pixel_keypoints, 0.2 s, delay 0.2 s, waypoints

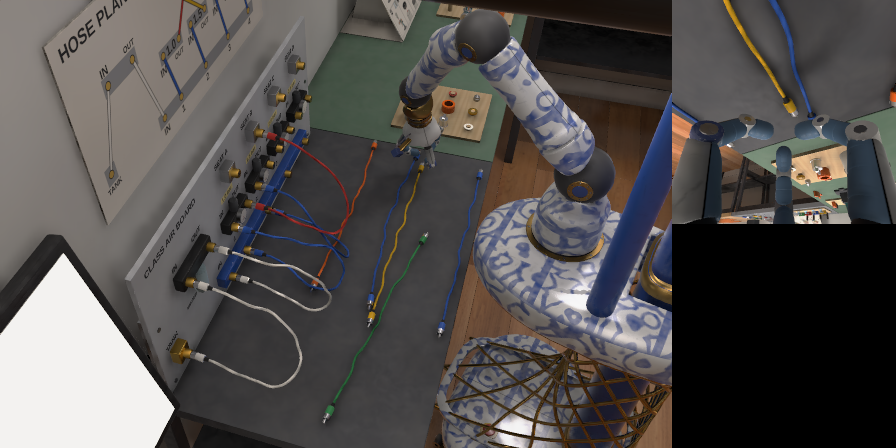R 227 -174 1776, 20 50 85, -28 -80 53, 26, tips 0 -21 132, 18 11 132, -18 10 132. Base. Camera 2029, -1 -69 -72

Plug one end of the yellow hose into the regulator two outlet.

R583369514591422513583399514i500500500m499500500 B500499500
